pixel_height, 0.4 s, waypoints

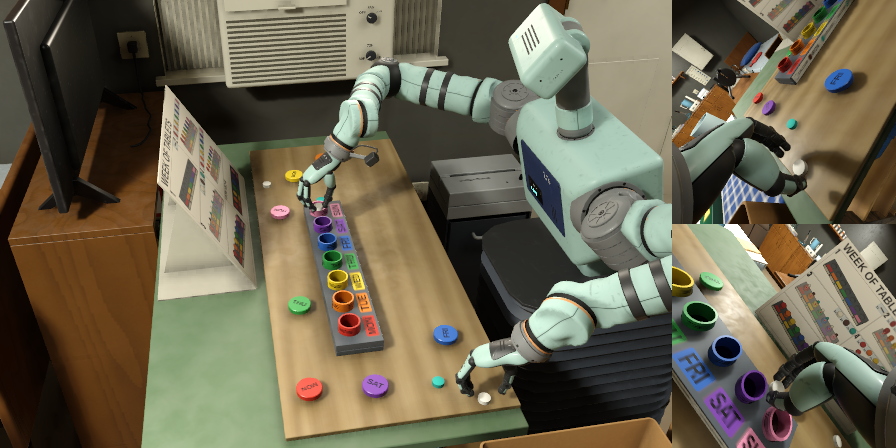R -44 787 1191, 2 100 1, -94 2 -33, 13, tips 13 26 104, 18 51 105, 3 52 105. L 231 831 729, 1 100 0, 100 -1 -10, 37, tips 13 -15 105, 17 -64 105, 3 -64 105. Base. Camera 871, -1 57 82, 100 1 0

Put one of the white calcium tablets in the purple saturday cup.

R322213073500500500487t499505499i500498499m500497498 L485386040500500500499t500500500i500500500m500500500 B500500500
